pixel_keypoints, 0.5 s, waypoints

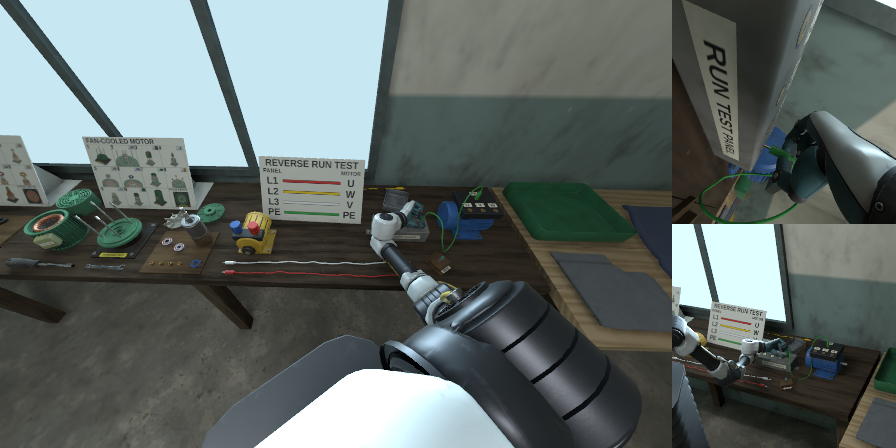R 337 -15 845, 94 24 22, 3 -74 67, 1, tips 19 35 106, 19 57 108, 6 45 62, -10 43 56, -22 42 51. Base. Head -33 49. Camera 1526, 0 -65 -76

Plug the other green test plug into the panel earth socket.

R559484508587497512587495503t501511495i502489493m500500500r500500500l500500500 B500500500
